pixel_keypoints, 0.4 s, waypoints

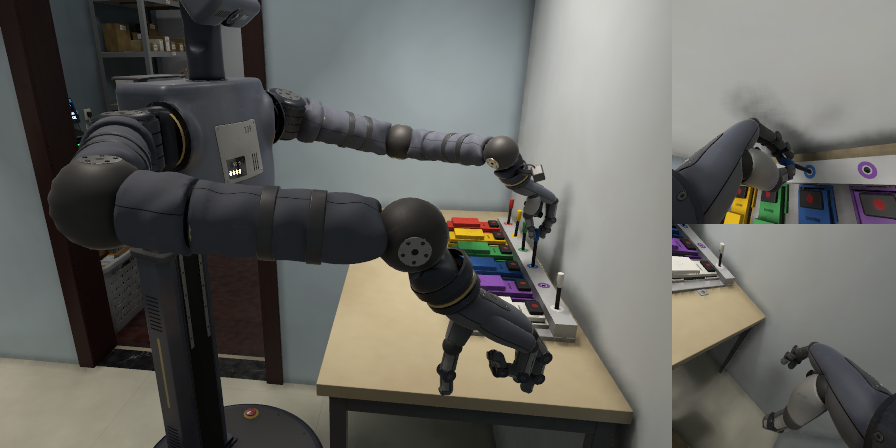R 176 184 553, 1 94 34, 99 -5 12, 79, tips 15 0 125, 24 93 126, 6 94 126, -10 40 66, -21 39 60. L 472 19 1102, 4 94 34, -96 13 -25, 6, tips 15 -34 124, 23 -55 125, 6 -55 125, -10 -40 63, -21 -40 57. Base. Camera 1346, -1 -94 -34

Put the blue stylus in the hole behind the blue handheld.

R659595500605737499689726500i500500500m500500500l500500500 L705448502696522503703519501t500498499i501501499m500501499r500500500l500500500 B500500500
